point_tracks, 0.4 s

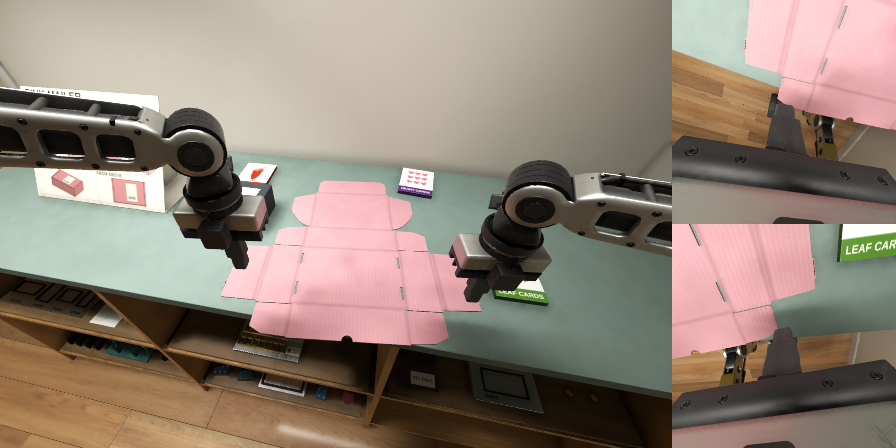R 229 117 452, 0 72 69, 100 4 -4, 0. L -158 60 447, 0 73 69, 100 4 -4, 0. Base. Head 3 43. Camera 1298, 0 -73 -69
0: (502.1, 244.8, 0.369)
1: (465.6, 292.3, 0.453)
2: (477.8, 292.9, 0.452)
10: (218.2, 203.0, 0.364)
11: (245.7, 259.6, 0.446)
12: (233.8, 259.0, 0.447)
base: (0.000, 0.000, 0.000)
head: (0.061, 0.759)

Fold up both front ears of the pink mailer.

0: (491.3, 268.2, 0.397)
1: (458.5, 309.0, 0.480)
2: (470.0, 309.7, 0.479)
10: (216.3, 254.6, 0.413)
11: (241.5, 297.0, 0.496)
12: (230.8, 296.4, 0.496)
